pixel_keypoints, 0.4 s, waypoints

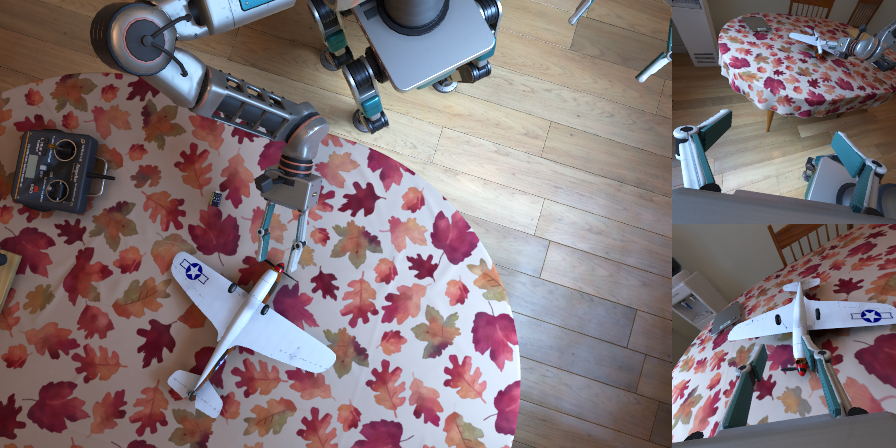R -117 66 1114, -21 92 33, -90 -31 29, 56. L 476 -306 994, -55 66 52, -74 -67 6, 144. Camera 1990, 0 -10 -99

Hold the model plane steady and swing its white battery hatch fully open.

R460474518452566512422539509 L821156500729198500800287500
